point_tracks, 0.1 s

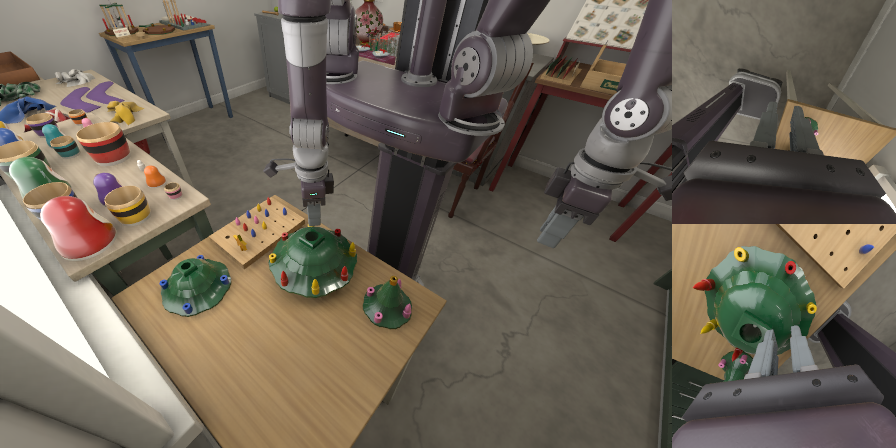R -53 -18 731, -1 72 70, -12 -69 71, 22. L 377 17 528, -2 70 71, -57 58 -59, 22. Base. Camera 1429, 1 -71 -70
0: (311.0, 174.6, 0.647)
1: (313.7, 221.4, 0.716)
2: (312.5, 209.7, 0.746)
10: (592.4, 177.1, 0.443)
11: (547.8, 239.9, 0.515)
12: (551.2, 225.7, 0.540)
base: (0.000, 0.000, 0.000)

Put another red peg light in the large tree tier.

0: (287.4, 171.6, 0.664)
1: (292.5, 217.5, 0.734)
2: (291.8, 206.3, 0.763)
10: (592.4, 177.3, 0.442)
11: (547.9, 240.1, 0.515)
12: (551.3, 225.9, 0.540)
